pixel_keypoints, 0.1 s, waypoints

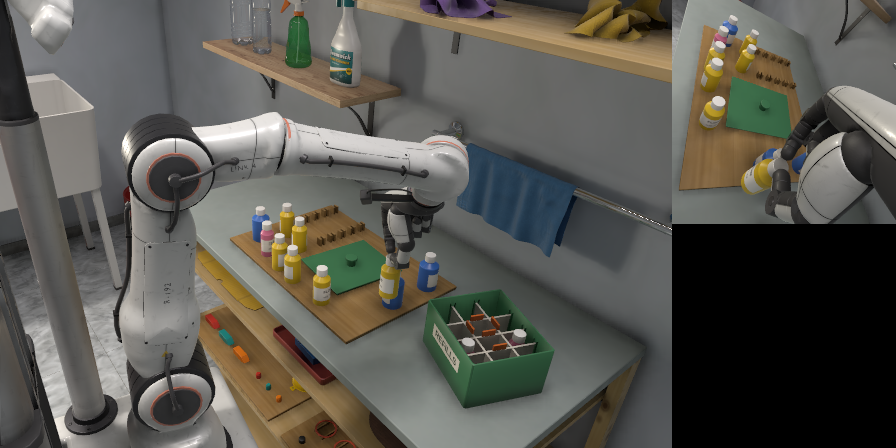R 116 69 1111, -3 86 50, -13 -50 86, 5, tips 24 47 155, 25 84 157, 9 63 90, -14 59 80, -31 59 73. Base. Camera 787, 4 -87 -50

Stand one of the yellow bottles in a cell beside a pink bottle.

R606474437599562441596554437t502518492i503483491m500501500r500502499l500500500 B500499500
